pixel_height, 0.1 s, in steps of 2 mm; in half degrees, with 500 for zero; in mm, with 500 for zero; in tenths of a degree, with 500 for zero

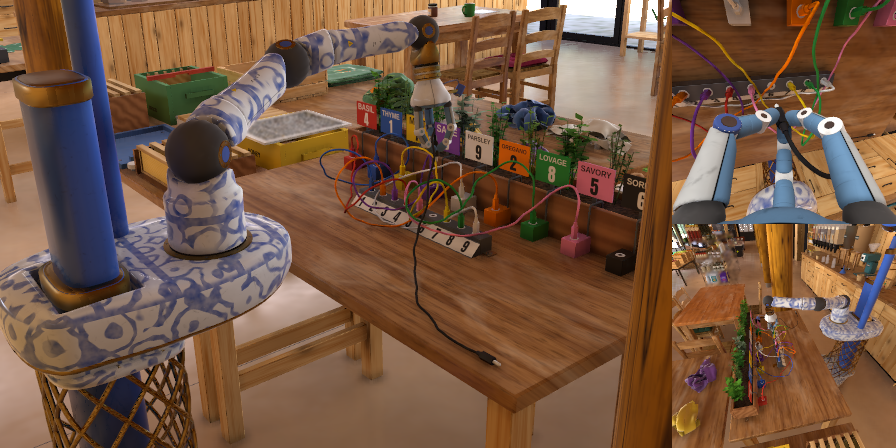R 206 487 1627, 11 97 -21, 7 -22 -97, 6, tips 0 -14 145, 8 5 145, -8 5 145. Base. Camera 1505, -2 38 93, 100 4 0

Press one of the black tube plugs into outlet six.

R439168483498501501532t500528481i461480459m539481460 B500500500
